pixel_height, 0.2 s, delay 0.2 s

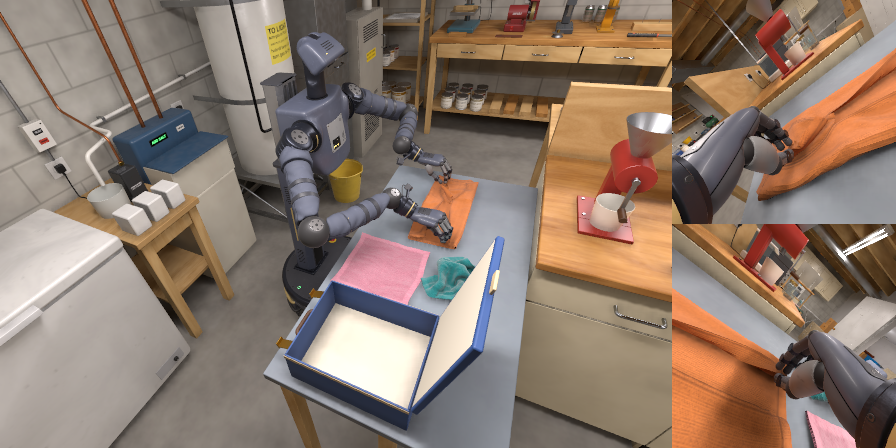R 299 825 884, 42 88 -21, 79 -47 -39, 4, tips 15 38 123, 21 57 125, 4 58 125, -13 56 121, -28 58 109. L 368 809 1196, 42 88 -21, -79 47 40, 4, tips 15 -38 123, 21 -57 125, 4 -57 125, -12 -56 121, -28 -57 109. Base. Camera 854, -6 64 77, 100 9 0

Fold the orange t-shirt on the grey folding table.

R441234029505500509516t500491501i500508501m500508501r500510500l500510500 L440179045505500509517t500510501i500492501m500492501r500491500l500489500 B500500500
